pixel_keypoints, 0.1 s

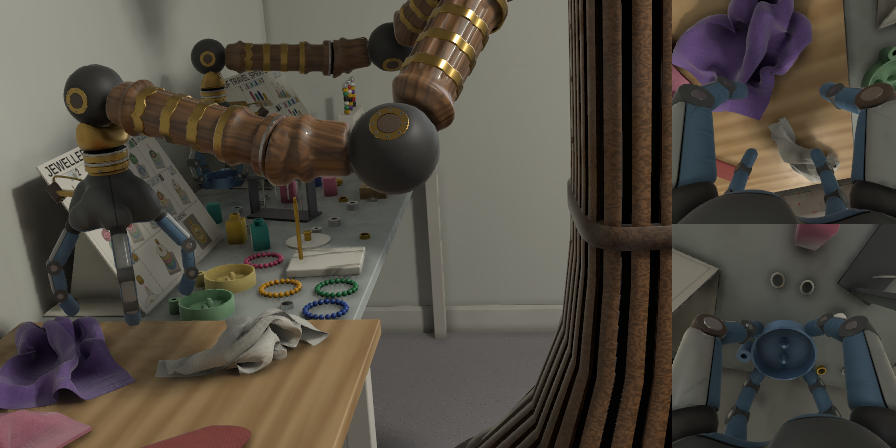R -266 -112 2182, 8 95 29, -68 27 -69, 85, tips 0 -52 178, 52 0 178, 0 53 178, -52 0 178. L -293 99 1305, 9 95 29, -27 -26 93, 137, tips 0 78 179, 78 0 179, 0 -78 179, -78 0 179. Base. Camera 566, -9 -95 -29

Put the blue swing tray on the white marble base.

R384329478404399477377411479t500527490i462500484m500462484r538500484 L280481500291576501297632498t500500500i500500500m500500500r500500500 B500500500
